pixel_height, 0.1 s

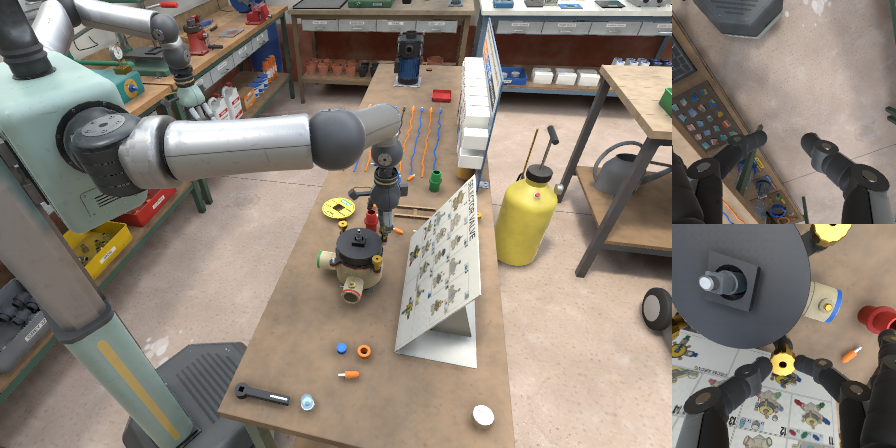R 99 699 791, 0 100 -1, -12 1 99, 19, tips 0 -20 144, 23 90 139, 0 16 146, -23 90 139. L -492 572 1188, 0 100 1, -73 -1 69, 32, tips 0 26 145, 23 -103 129, 0 -24 147, -23 -100 131. Base. Camera 857, -3 65 76, 100 5 0

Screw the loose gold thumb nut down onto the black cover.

R383225159500560500485t500519492i500494503m500472487r500495503 L198126285500500500501t500500500i500500500m500500500r500497497 B500500500
